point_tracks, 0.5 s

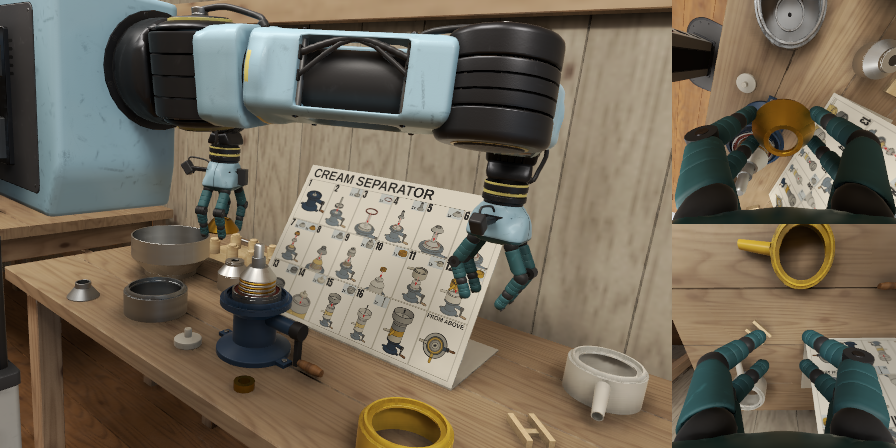R 222 99 742, -9 97 23, -78 -21 59, 37, tips 19 -26 132, 19 27 131, -19 26 131, -19 -25 131. L -231 6 1029, -9 97 23, 26 -20 94, 53, tips 19 34 131, 19 -35 131, -19 -36 131, -19 34 131. Base. Camera 473, 9 -97 -22
0: (500.7, 210.7, 0.715)
1: (506.1, 296.6, 0.725)
2: (468.9, 285.4, 0.758)
3: (0.019, -0.026, 0.132)
4: (0.019, 0.027, 0.131)
5: (-0.019, 0.026, 0.131)
6: (-0.019, -0.025, 0.131)
10: (223.3, 167.0, 1.002)
11: (229.3, 222.4, 1.064)
12: (212.3, 229.8, 0.995)
13: (0.019, 0.034, 0.131)
14: (0.019, -0.035, 0.131)
15: (-0.019, -0.036, 0.131)
16: (-0.019, 0.034, 0.131)
base: (0.000, 0.000, 0.000)

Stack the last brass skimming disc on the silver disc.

0: (501.3, 211.0, 0.714)
1: (506.6, 297.0, 0.725)
2: (469.3, 285.6, 0.758)
4: (0.019, 0.026, 0.131)
6: (-0.019, -0.026, 0.131)
10: (262.3, 173.9, 0.915)
11: (265.0, 234.6, 0.970)
12: (252.4, 241.8, 0.915)
13: (0.019, 0.023, 0.129)
14: (0.019, -0.018, 0.128)
15: (-0.019, -0.018, 0.128)
16: (-0.019, 0.018, 0.128)
